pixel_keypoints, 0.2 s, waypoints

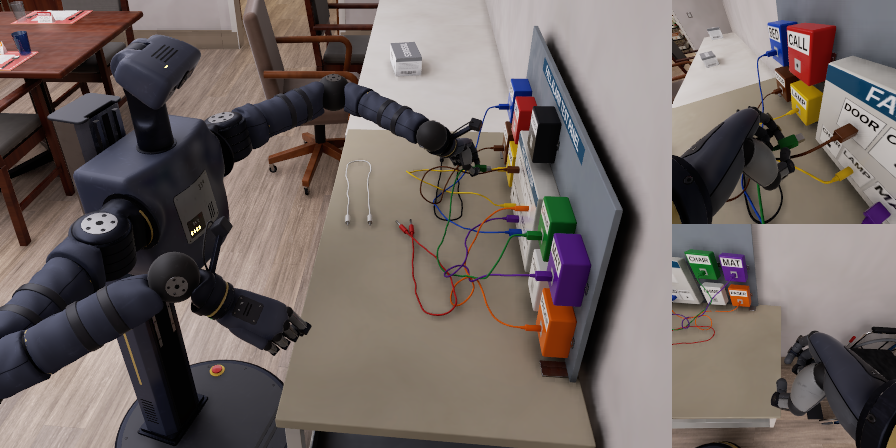R -85 172 1013, 25 44 86, 90 22 -37, 14, tips 17 26 106, 17 67 108, 7 43 75, -10 40 66, -21 39 60. L 374 -138 1607, 55 73 41, -26 62 -74, 3, tips 19 -36 106, 18 -63 108, 6 -45 63, -10 -43 56, -22 -42 51. Base. Camera 941, -4 -82 -57

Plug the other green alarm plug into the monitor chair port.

R422618500440650499456657501t500500500i499500500m500500500r500500500l500500500 L630393511650446514650441510t504471475i509535470m500500500r500500500l501501501 B500500500
